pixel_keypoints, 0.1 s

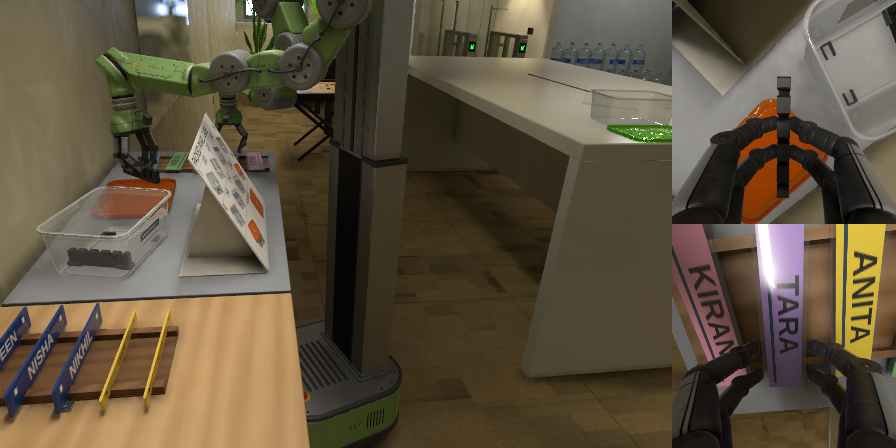R -386 -278 1837, -3 91 41, -100 0 -8, 51, tips 18 -34 146, 18 34 146, -18 34 146, -18 -33 146. L -516 -150 1322, 11 94 32, -57 32 -75, 7, tips 19 10 145, 18 -12 146, -18 -12 146, -18 11 145. Base. Camera 1410, 3 -91 -41

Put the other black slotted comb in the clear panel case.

R393337500402386500386385500t500501500i500501500m500501500r500499499 L281345454293417458298414456t500468478i500545465m500545465r500456467 B500500500
